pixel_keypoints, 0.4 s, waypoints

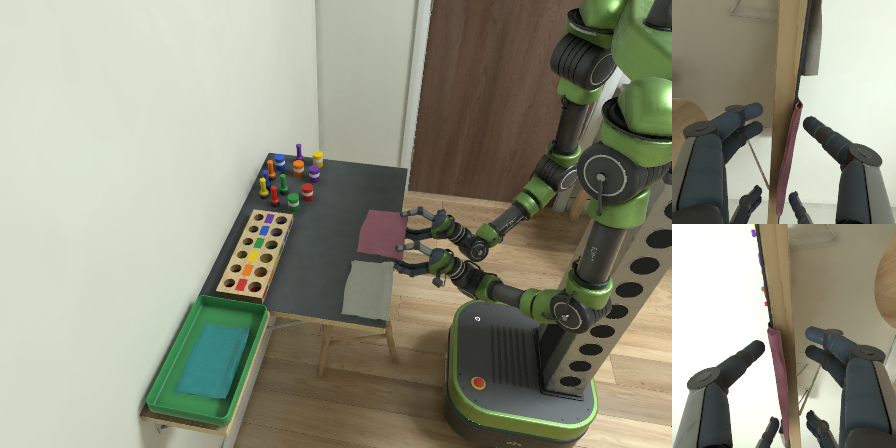R 212 -6 1541, -98 -13 14, 0 73 69, 44, tips 0 -30 145, 12 31 147, -12 31 147. L 184 93 1436, -98 -13 14, 0 -73 -69, 44, tips 0 30 145, 12 -31 147, -12 -31 146. Base. Camera 1045, 0 -72 -69

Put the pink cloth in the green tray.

R608503500571483497569509501t500498500i500500500m500500500 L607556499566534497564560501t500502500i500499500m500499500 B500500500
